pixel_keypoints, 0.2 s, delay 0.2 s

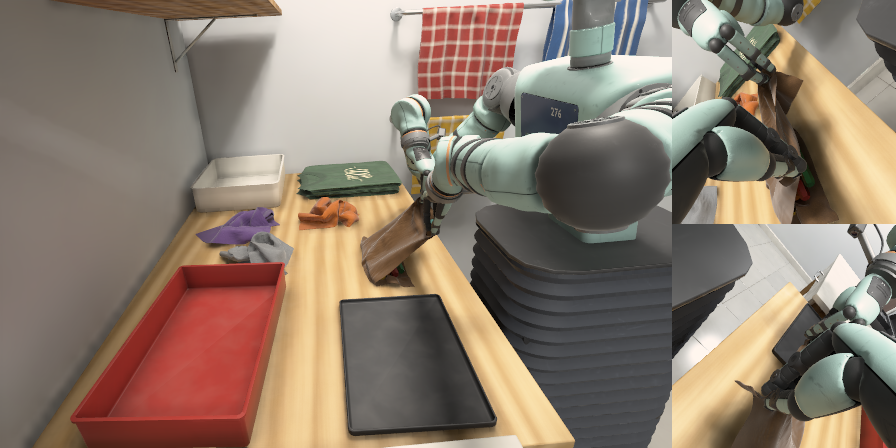R 205 -60 886, 6 92 38, 9 38 -92, 0, tips 10 33 105, 18 38 104, 3 42 106. L 194 12 769, 4 88 47, 16 46 -87, 0, tips 12 -40 104, 18 -39 104, 4 -42 106. Base. Camera 1258, -5 -90 -43

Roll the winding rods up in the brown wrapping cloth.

R598383504595460504598464504t506528486i497484491m502489494 L612424502607513502604506502t505473485i497518490m500511493 B500500500
